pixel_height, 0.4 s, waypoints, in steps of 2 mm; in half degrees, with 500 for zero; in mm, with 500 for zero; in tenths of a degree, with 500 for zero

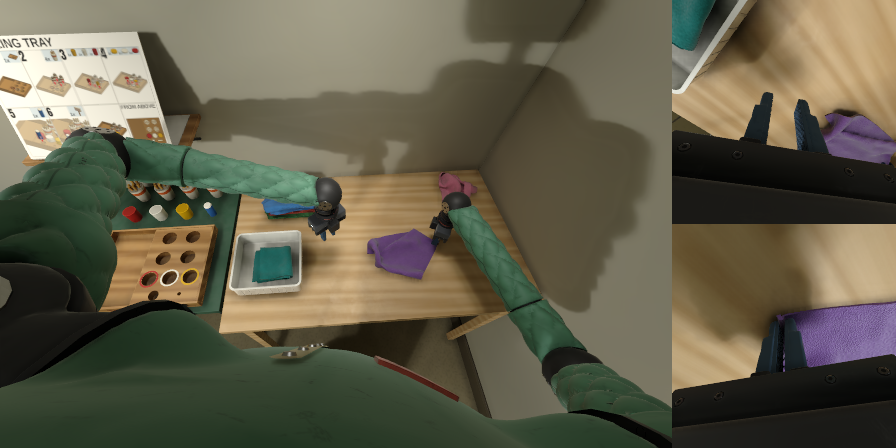R 384 881 498, -3 100 -8, -42 -8 -90, 4. L -28 746 448, 0 100 0, 80 0 60, 26. Base. Camera 1678, 0 84 55, 100 0 0

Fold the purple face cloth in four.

R436235421514500494496 L327233466
